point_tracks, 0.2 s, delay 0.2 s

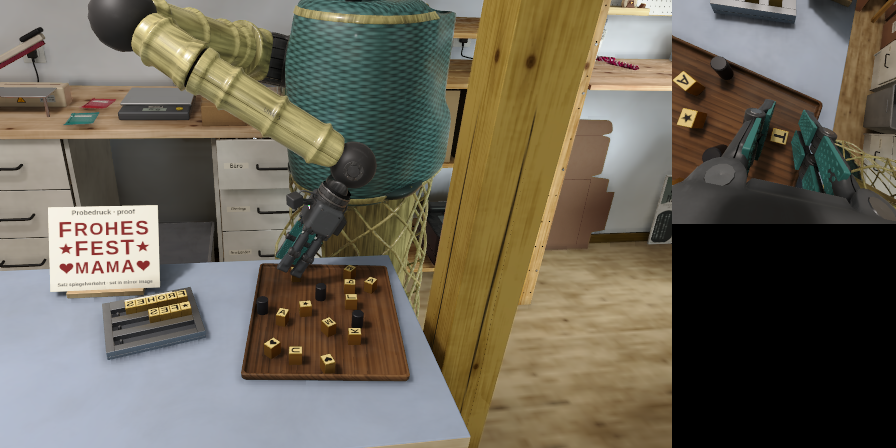R -89 72 1066, -53 79 32, -16 -47 87, 34. Base. Camera 1460, 4 -88 -47
0: (321.6, 211.3, 1.027)
1: (291.9, 266.0, 1.042)
2: (289.5, 251.9, 1.090)
base: (0.000, 0.000, 0.000)

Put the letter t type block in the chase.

0: (321.4, 213.7, 1.030)
1: (291.8, 268.4, 1.045)
2: (289.4, 254.2, 1.092)
